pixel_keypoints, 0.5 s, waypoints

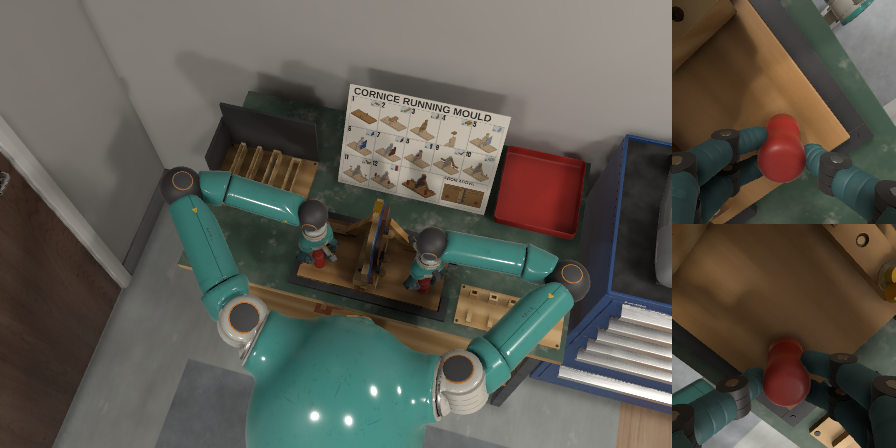R 223 146 1747, 3 44 90, 87 -45 19, 22, tips 0 -20 145, 12 19 146, -12 19 146. L -47 82 1788, 3 44 90, -84 50 -21, 22, tips 0 20 144, 12 -19 146, -12 -19 146. Base. Camera 1718, -3 -44 -90

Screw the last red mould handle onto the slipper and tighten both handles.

R590557499580584502591584497t500522490i500482493m500484494 L479516500475545502486544497t500477490i500517493m500519493 B500500500
